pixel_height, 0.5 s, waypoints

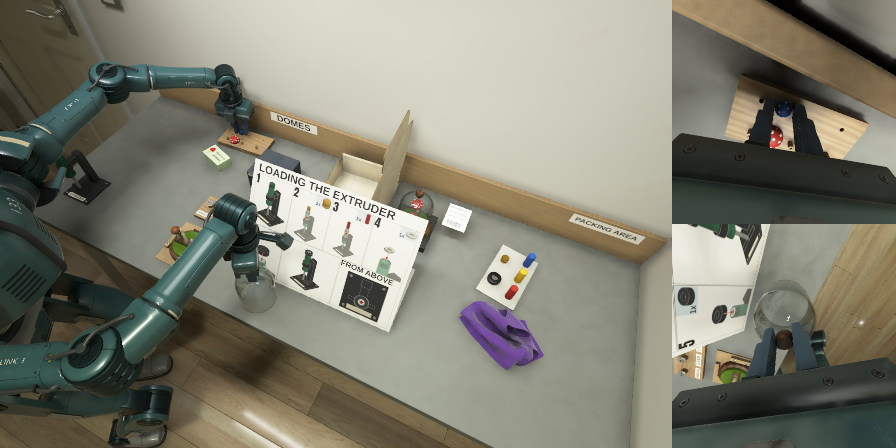R -182 783 452, -2 100 1, 14 1 -99, 20. L -313 909 1067, 3 100 8, 97 -1 -25, 23. Base. Camera 939, 0 80 60, 100 0 0

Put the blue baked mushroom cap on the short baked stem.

R251270157500500500480 L240127039500500500477 B500500500
